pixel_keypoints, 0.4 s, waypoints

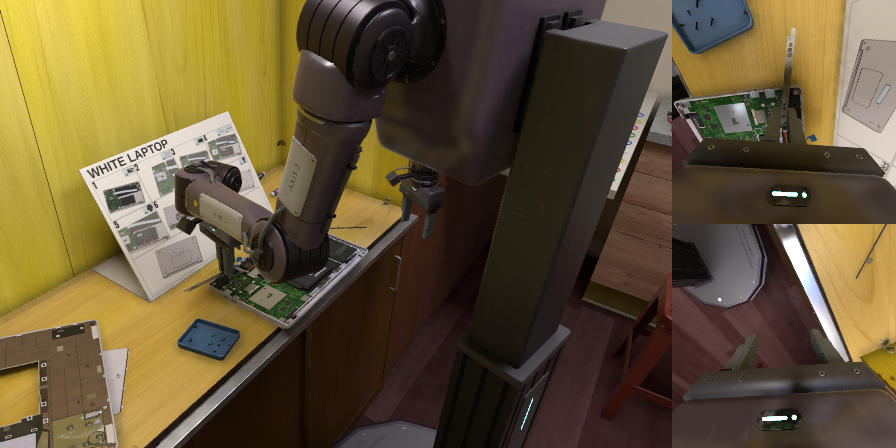R 200 2 1292, -5 84 53, -51 -48 71, 76. L -234 92 1105, -5 84 54, -71 -41 58, 9. Base. Camera 1501, 5 -84 -54

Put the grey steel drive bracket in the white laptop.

R585436500 L446467568442531561450537567
